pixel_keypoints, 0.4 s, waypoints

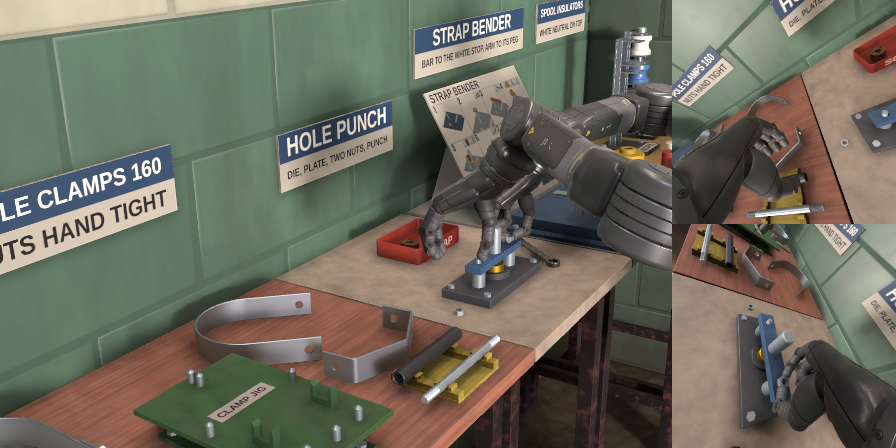R 319 32 1534, 4 94 33, -96 13 -26, 4, tips 17 33 106, 19 60 108, 6 45 63, -10 43 56, -22 41 51. L 189 40 1250, 4 94 33, 92 9 -38, 47, tips 15 -15 124, 21 -78 126, 4 -78 125, -13 -78 121, -28 -80 109. Base. Camera 606, -4 -94 -33

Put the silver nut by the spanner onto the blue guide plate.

R672433500675526496665525504t500506497i501491495m500500500r500500500l501499501 L624424500643541501603534499t500500500i500500500m500500500r500500500l500500500
